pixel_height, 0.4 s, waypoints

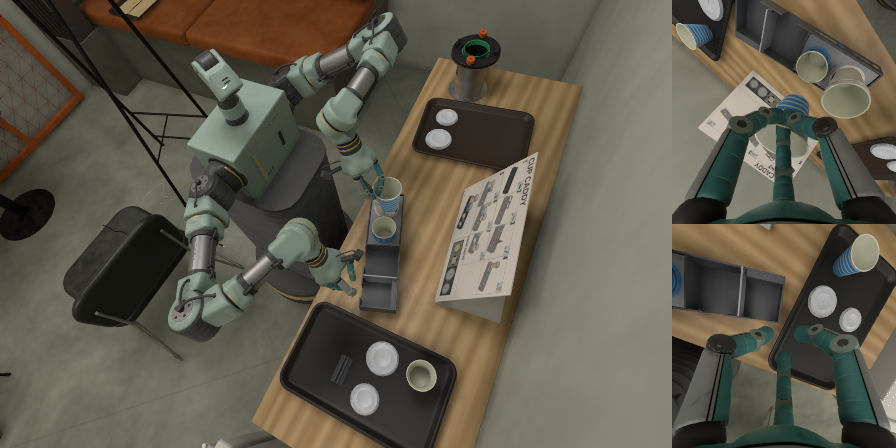R -106 919 279, 37 91 -19, -46 0 -89, 28, tips 0 -22 147, 19 11 146, -19 11 146. L -24 844 510, 30 89 -34, -65 45 62, 0, tips 0 4 147, 6 -4 146, -7 -5 147. Base. Camera 1130, -13 89 44, 99 15 0

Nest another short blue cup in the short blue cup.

R347284211500500500501t500500500i500500500m500500500 L368217166509511502506t500486492i484510489m517511488 B500500500
